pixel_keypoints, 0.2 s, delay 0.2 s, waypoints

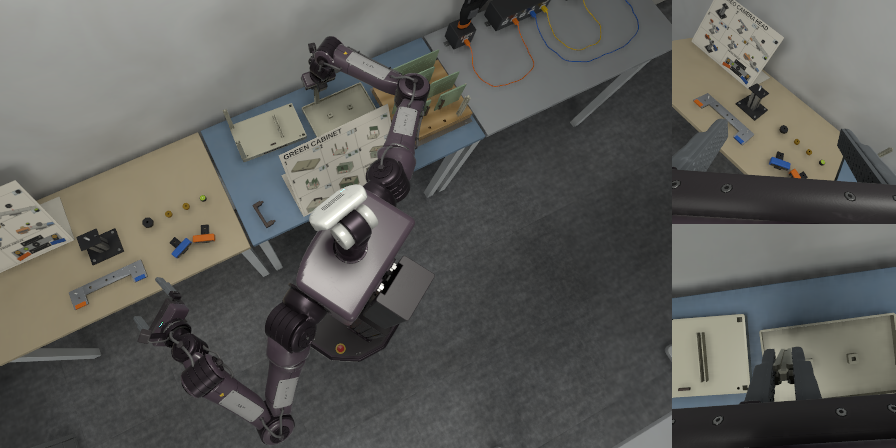R -75 -510 1607, -15 -3 99, 91 -39 13, 15. L -485 201 1142, -69 -46 55, 51 -86 -9, 110. Base. Camera 2406, 2 -27 -96

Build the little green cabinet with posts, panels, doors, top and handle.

R460281520455296519460293518 L337655499326582499303644500 B500501500
